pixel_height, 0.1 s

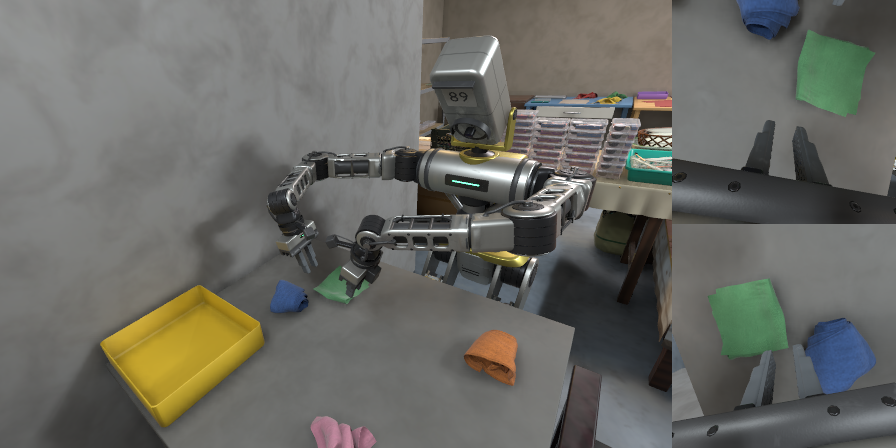R -120 524 777, 22 97 1, -61 15 -78, 22. L 1 534 673, -23 93 29, 61 -10 78, 22. Base. Camera 637, -4 45 89, 100 8 0

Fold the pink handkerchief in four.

R307264122496500501500 L356289110498500501500 B500500500
